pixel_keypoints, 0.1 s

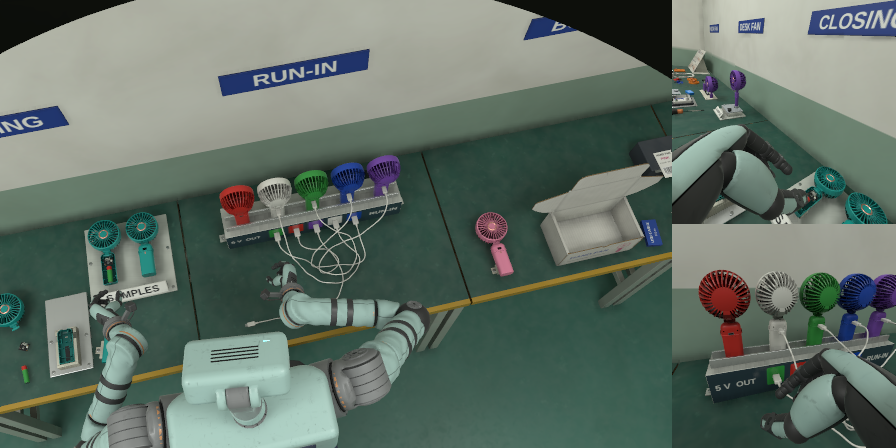R -176 135 1831, -63 3 77, 41 -83 37, 11, tips 12 23 105, 13 56 106, 5 37 63. L -566 176 1680, 6 -50 86, 100 7 -2, 11, tips 13 -23 104, 13 -56 106, 5 -36 62. Base. Camera 1894, 2 -41 -91

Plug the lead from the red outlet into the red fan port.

R463582508434594504437578504t500500500i500500500m500500500 L259647500283603500269602500t500500500i500500499m500500500 B500500500
